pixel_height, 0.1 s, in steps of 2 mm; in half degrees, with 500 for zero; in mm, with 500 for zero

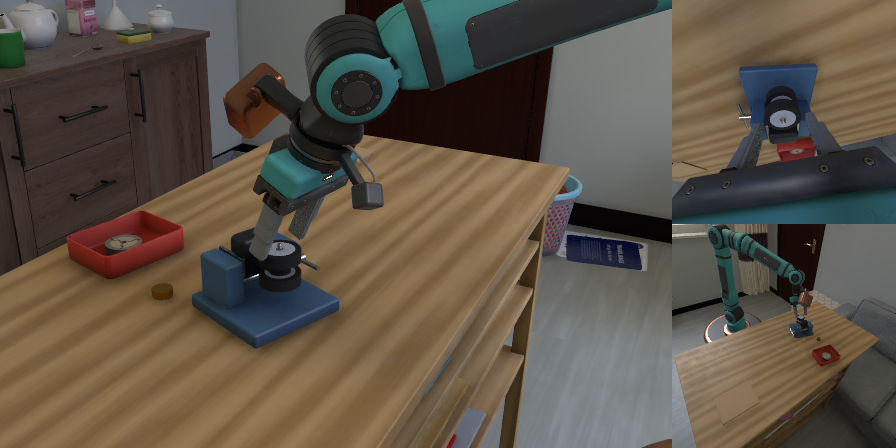R -59 357 771, -34 91 24, -58 0 -81, 59. Camera 1246, 0 40 91, 100 -1 0

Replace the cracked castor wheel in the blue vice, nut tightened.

R258221452501484496497
